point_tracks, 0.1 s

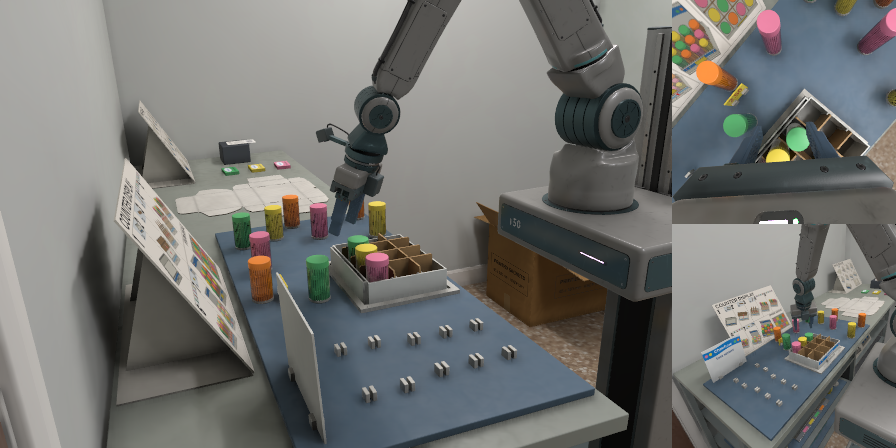R 15 -3 1040, -25 86 45, 44 -31 84, 62. Camera 467, -5 -95 -32
0: (359.7, 163.8, 0.987)
1: (333.1, 228.3, 1.006)
2: (351.9, 215.0, 1.075)

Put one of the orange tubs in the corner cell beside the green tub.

0: (320.1, 165.4, 0.971)
1: (300.7, 233.8, 0.984)
2: (322.0, 220.2, 1.053)
